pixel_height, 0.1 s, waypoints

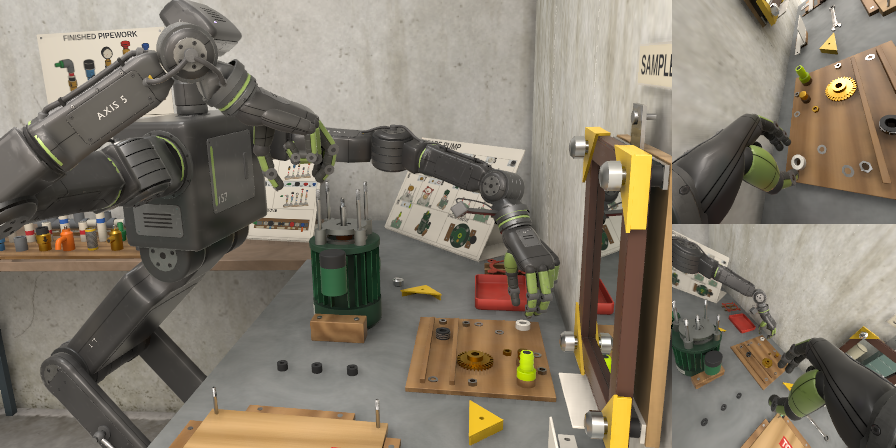R -60 143 826, 10 97 23, 96 -15 23, 43, tips 15 18 124, 24 75 125, 6 76 126, -10 40 66, -22 40 60. L 321 432 1020, 0 100 0, -30 0 95, 37, tips 15 -21 125, 24 -73 126, 6 -72 125, -10 -40 66, -21 -39 60. Base. Camera 487, -1 25 97, 100 5 0

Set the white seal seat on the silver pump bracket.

R297175345499501500499t500500500i500500500r500500500l500500500 L523311041500500500499t500500500i500500500m500500500r500500500l500500500 B500500500
